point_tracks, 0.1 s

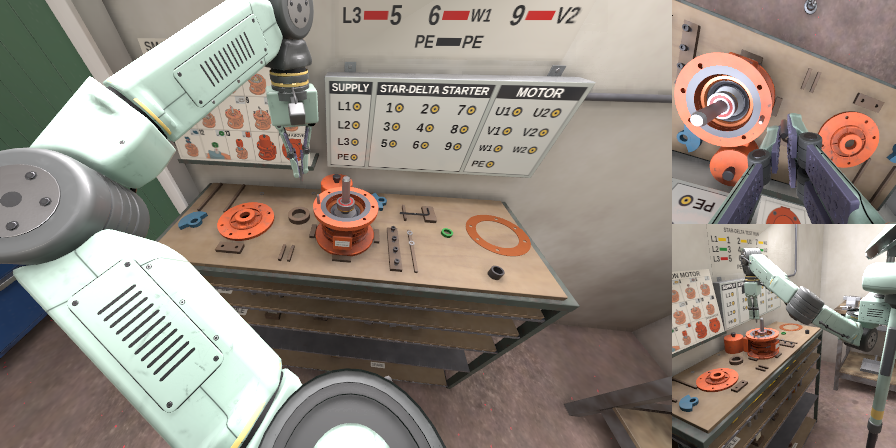R -78 -127 486, 0 73 68, -97 16 -17, 7. Base. Head 9 43. Camera 492, 0 -73 -68
0: (291.8, 103.8, 0.404)
1: (304.9, 163.7, 0.488)
2: (292.7, 165.0, 0.483)
base: (0.000, 0.000, 0.000)
head: (0.153, 0.754)

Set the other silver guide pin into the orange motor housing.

0: (318.7, 94.2, 0.398)
1: (326.9, 156.4, 0.483)
2: (315.6, 157.6, 0.478)
